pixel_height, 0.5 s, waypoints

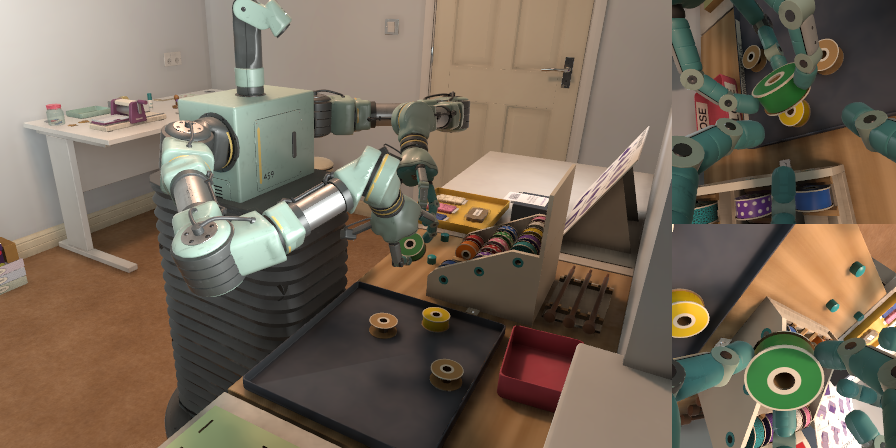R 145 435 934, 36 76 54, 24 -64 73, 49, tips 0 -32 146, 28 16 146, -28 17 146. L 168 405 1007, -2 67 -74, -92 27 27, 51, tips 0 53 147, 21 -12 147, -21 -12 147. Base. Camera 594, 0 39 92, 100 -1 0

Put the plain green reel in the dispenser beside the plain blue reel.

R420234168505492492486t500510497i487492495m513493495 L415225176498500501501t500500500i500501500m500500501 B500500500
